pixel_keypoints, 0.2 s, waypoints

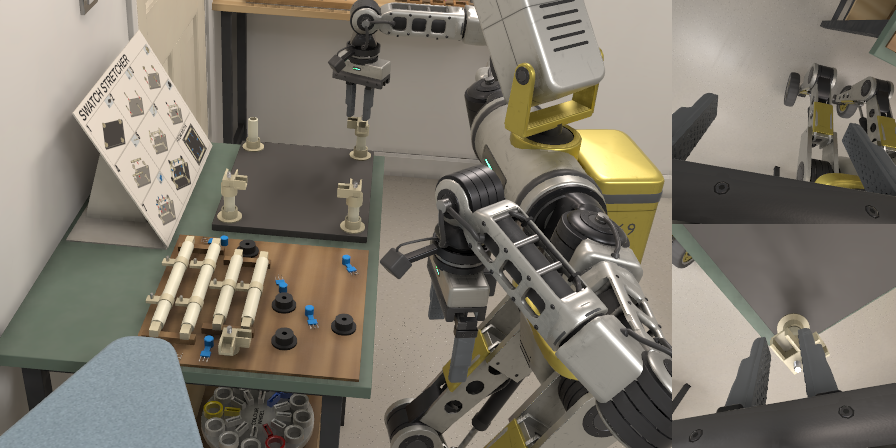R 48 -236 1854, -5 85 53, -89 -28 36, 26. L 139 145 1094, -5 85 53, -11 -53 84, 110. Base. Camera 920, 5 -85 -53

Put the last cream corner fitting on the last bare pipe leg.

R507286448515373449495365450 L620553501598623501620723501 B500500500
